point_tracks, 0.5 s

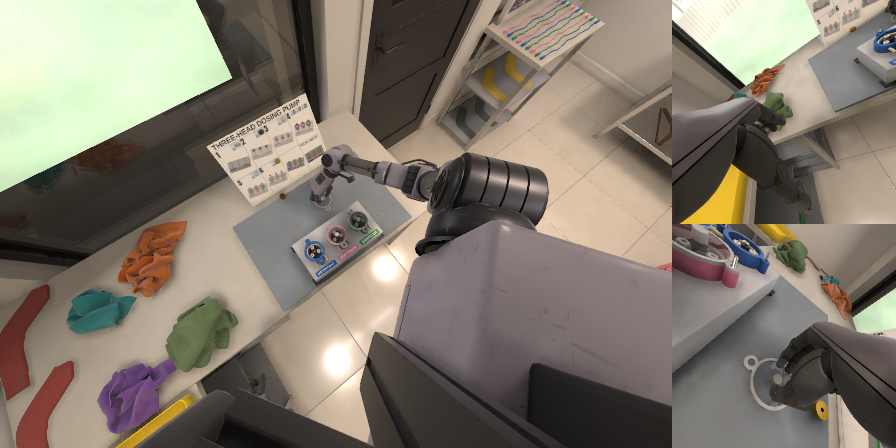R -58 -117 975, 0 32 95, -81 56 -18, 26, tips 15 26 124, 22 67 126, 5 67 125, -11 40 66, -27 38 60. L -164 459 596, 0 32 95, 78 60 -20, 96, tips 15 12 123, 26 -105 124, 5 -106 125, -16 -106 122, -40 -102 103. Base. Camera 1732, 0 -31 -95
0: (320.0, 182.8, 0.862)
1: (326.1, 193.4, 0.980)
2: (317.4, 199.1, 0.971)
3: (0.015, 0.026, 0.124)
4: (0.022, 0.067, 0.126)
5: (0.005, 0.067, 0.125)
6: (-0.011, 0.040, 0.066)
7: (-0.027, 0.038, 0.060)
10: (258.9, 418.6, 0.482)
11: (289.5, 412.4, 0.584)
12: (258.1, 379.5, 0.607)
13: (0.015, 0.012, 0.123)
14: (0.026, -0.105, 0.124)
15: (0.005, -0.106, 0.125)
16: (-0.016, -0.106, 0.122)
17: (-0.040, -0.102, 0.103)
base: (0.000, 0.000, 0.000)

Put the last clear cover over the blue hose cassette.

0: (320.2, 184.4, 0.873)
1: (324.7, 195.7, 0.989)
2: (319.2, 199.3, 0.984)
3: (0.015, 0.034, 0.124)
4: (0.021, 0.056, 0.125)
5: (0.005, 0.058, 0.125)
7: (-0.027, 0.038, 0.059)
10: (258.8, 418.8, 0.482)
11: (289.4, 412.5, 0.584)
12: (258.0, 379.6, 0.607)
